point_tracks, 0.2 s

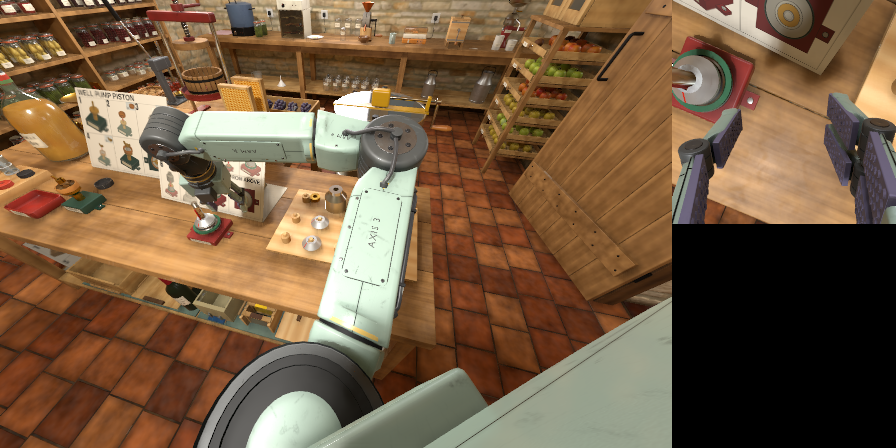R -289 -52 601, -6 39 92, 99 -11 11, 66. Base. Head -22 48. Camera 557, 0 -67 -74
0: (206.0, 178.3, 0.490)
1: (210.4, 205.5, 0.596)
2: (243.8, 202.1, 0.605)
base: (0.000, 0.000, 0.000)
head: (-0.389, 0.838)

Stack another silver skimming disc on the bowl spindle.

0: (229.6, 184.5, 0.492)
1: (230.4, 210.6, 0.598)
2: (263.3, 207.4, 0.606)
head: (-0.387, 0.838)
